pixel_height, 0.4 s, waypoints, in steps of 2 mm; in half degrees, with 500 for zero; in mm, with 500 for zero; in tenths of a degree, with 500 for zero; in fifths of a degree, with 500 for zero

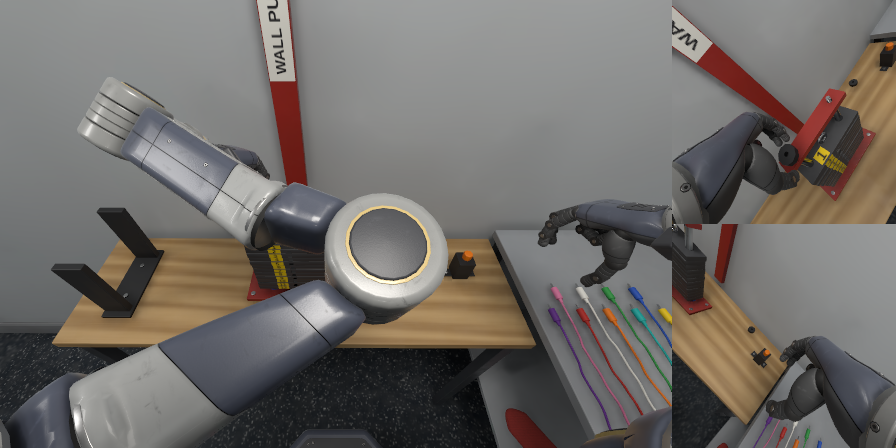R 364 370 263, -1 100 0, -26 0 97, 63, tips 15 7 124, 24 86 125, 7 86 125, -10 40 66, -21 39 60. L -159 360 383, 0 100 1, -44 1 -90, 47, tips 15 -16 124, 23 -77 126, 7 -77 125, -10 -40 66, -22 -39 59. Base. Head 0 48. Camera 1421, 0 74 67, 100 0 0

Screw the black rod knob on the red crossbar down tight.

R567257526500500500500t500499500i500500501m500500500r500500500l501501500 L248201530500500500473t500487500i500516500m500514500r500500500l501500500 B499500500 E500500
